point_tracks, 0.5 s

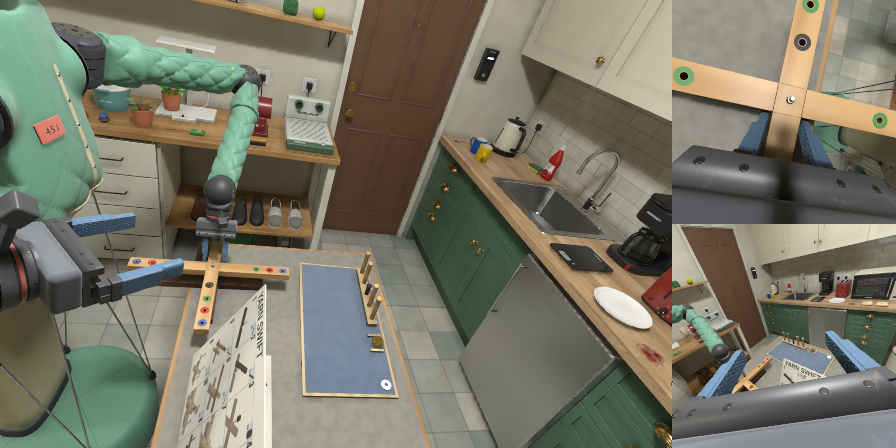R -241 25 477, 61 -17 78, 74 47 -47, 110. L -366 106 1128, -14 97 19, -97 -9 -23, 44. Camera 872, 21 -80 -57
0: (29.6, 267.8, 0.384)
1: (122.1, 219.0, 0.508)
2: (173.7, 270.0, 0.447)
10: (216.6, 219.4, 1.105)
11: (202.4, 257.4, 1.121)
12: (224.4, 258.9, 1.136)

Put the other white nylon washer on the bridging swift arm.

0: (29.0, 267.5, 0.384)
1: (121.7, 218.8, 0.508)
2: (173.2, 269.7, 0.446)
10: (221.2, 210.7, 1.075)
11: (207.1, 250.2, 1.090)
12: (229.7, 251.4, 1.106)
